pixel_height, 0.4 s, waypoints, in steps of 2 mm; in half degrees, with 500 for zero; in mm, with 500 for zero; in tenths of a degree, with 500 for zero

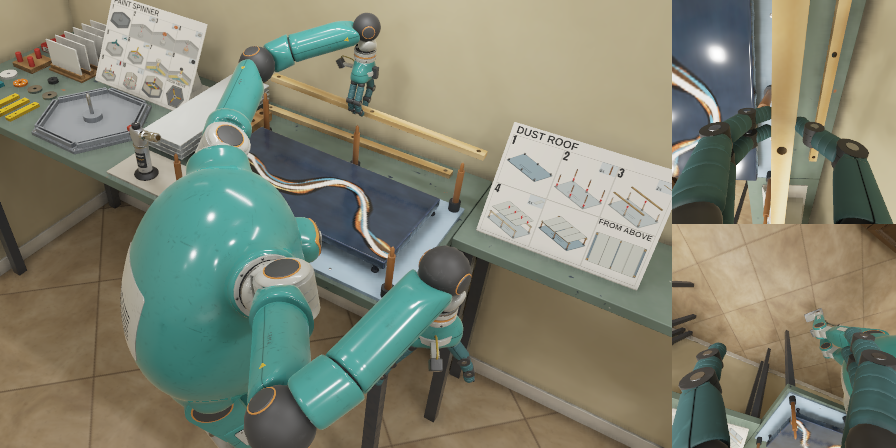R 170 864 636, 0 100 0, -100 0 1, 126, tips 0 -75 146, 12 74 147, -12 74 147. L 102 931 1587, 0 100 0, 53 0 85, 20, tips 0 19 145, 12 -19 146, -12 -19 146. Base. Camera 2000, 2 65 76, 100 -3 0

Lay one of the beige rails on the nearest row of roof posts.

R423373568i500500500m500499500 L347110532499500498485t500482492i500515494m500515495
